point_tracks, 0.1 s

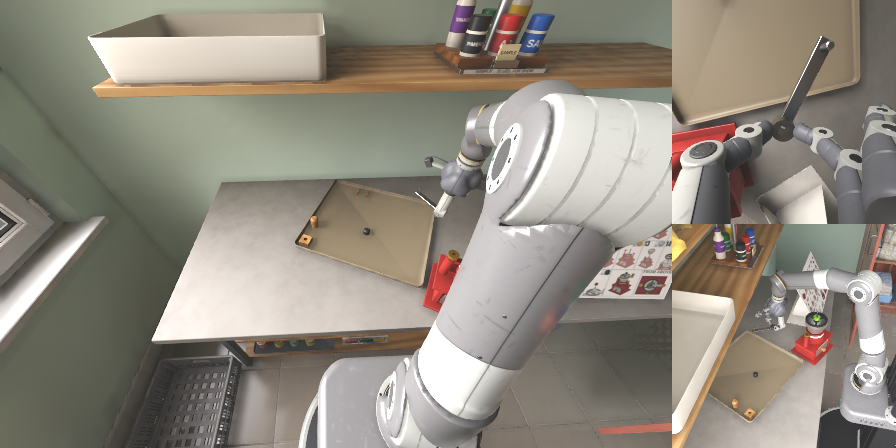R 333 -51 746, 1 57 82, 60 -66 45, 21, tips 0 -24 175, 30 102 174, 0 20 178, -30 99 175. Base. Camera 1504, 0 -68 -73
0: (458.3, 178.2, 0.648)
1: (439.8, 210.6, 0.737)
2: (445.1, 202.2, 0.755)
3: (0.000, -0.024, 0.175)
4: (0.030, 0.102, 0.174)
5: (0.000, 0.020, 0.178)
6: (-0.030, 0.099, 0.175)
base: (0.000, 0.000, 0.000)

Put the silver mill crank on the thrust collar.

0: (465.3, 176.2, 0.614)
1: (445.1, 208.3, 0.708)
2: (449.8, 203.3, 0.718)
3: (0.000, -0.002, 0.166)
4: (0.030, 0.108, 0.169)
5: (0.000, -0.014, 0.161)
